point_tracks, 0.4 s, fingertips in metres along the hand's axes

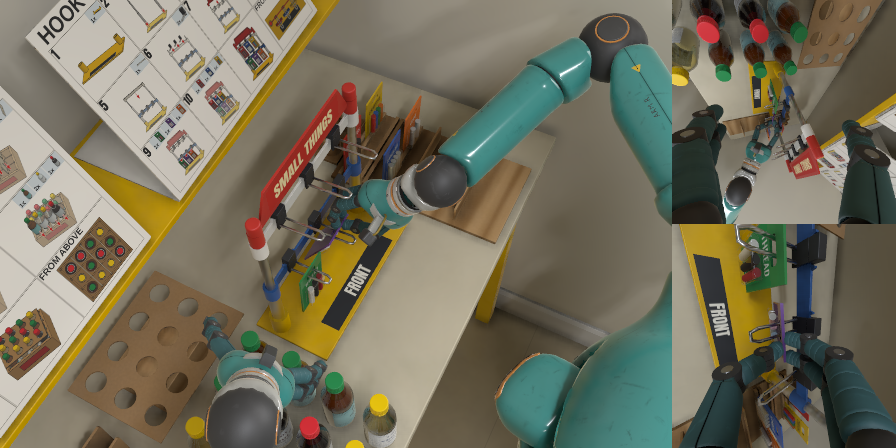R 14 -5 1244, -55 23 80, -72 -62 -32, 0, tips 0 -8 145, 12 7 146, -12 7 146. L -91 160 974, -1 -14 99, -89 -44 -7, 126, tips 0 75 145, 12 -74 147, -12 -74 147. Base. Camera 1208, -6 -53 -85
0: (388.9, 201.3, 1.148)
1: (348.2, 223.7, 1.248)
2: (339.4, 216.0, 1.241)
3 thumb: (0.000, -0.008, 0.145)
4 index: (0.012, 0.007, 0.146)
5 middle: (-0.012, 0.007, 0.146)
10: (253.7, 383.0, 0.855)
11: (210.6, 324.7, 0.968)
12: (314.5, 374.7, 0.979)
13 thumb: (0.000, 0.075, 0.145)
14 index: (0.012, -0.074, 0.147)
15 middle: (-0.012, -0.074, 0.147)
base: (0.000, 0.000, 0.000)

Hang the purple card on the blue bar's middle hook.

0: (389.3, 202.7, 1.151)
1: (346.7, 223.6, 1.249)
2: (338.1, 216.0, 1.242)
3 thumb: (0.000, 0.003, 0.140)
4 index: (0.012, -0.003, 0.141)
5 middle: (-0.012, -0.002, 0.142)
10: (253.5, 383.1, 0.855)
11: (210.3, 324.8, 0.968)
12: (314.2, 374.8, 0.979)
